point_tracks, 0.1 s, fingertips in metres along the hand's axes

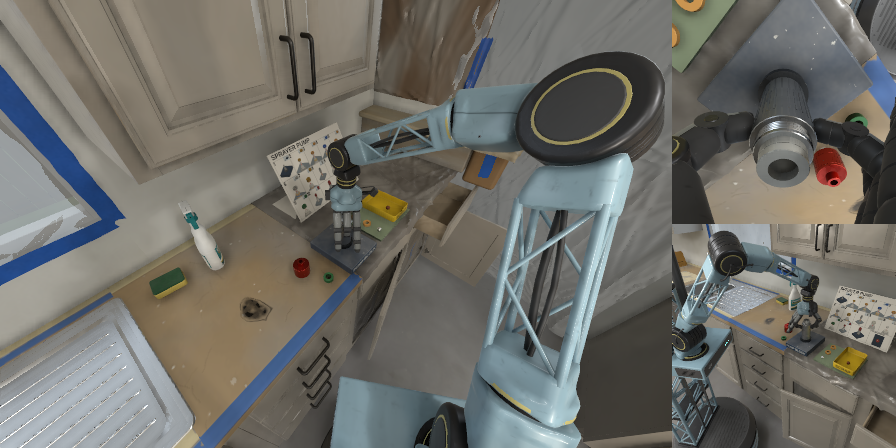R 31 5 854, 0 72 69, 7 69 -72, 46, tips 0 -36 162, 30 108 171, 0 33 161, -30 94 177. Base. Head 10 44. Camera 1639, 0 -72 -70
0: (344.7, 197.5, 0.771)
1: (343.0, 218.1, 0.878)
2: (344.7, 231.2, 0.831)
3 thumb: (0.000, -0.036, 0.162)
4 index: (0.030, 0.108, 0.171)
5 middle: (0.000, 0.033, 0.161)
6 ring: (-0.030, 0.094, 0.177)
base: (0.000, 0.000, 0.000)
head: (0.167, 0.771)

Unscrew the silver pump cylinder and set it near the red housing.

0: (344.7, 196.7, 0.770)
1: (340.2, 219.3, 0.870)
2: (347.3, 228.7, 0.836)
3 thumb: (0.000, -0.035, 0.162)
4 index: (0.030, 0.108, 0.170)
5 middle: (0.000, 0.030, 0.160)
